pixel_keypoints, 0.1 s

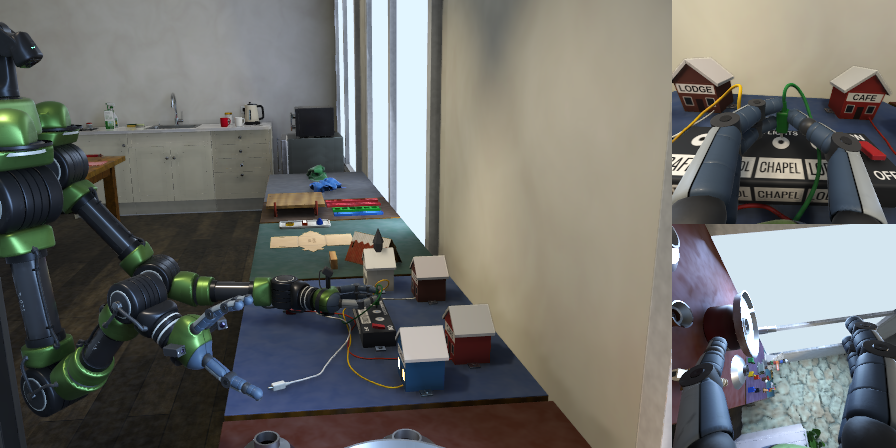R -137 191 938, 86 -2 -51, -13 -98 -18, 126, tips 0 -75 146, 12 74 147, -12 74 147. L 95 184 1547, 100 -6 7, 8 27 -96, 6, tips 0 11 144, 12 -10 146, -12 -13 147. Camera 622, -2 -97 -23

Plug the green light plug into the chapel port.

R353674500i500500500m500500500 L489616502537613504535610499t500479489i500518491m500519492
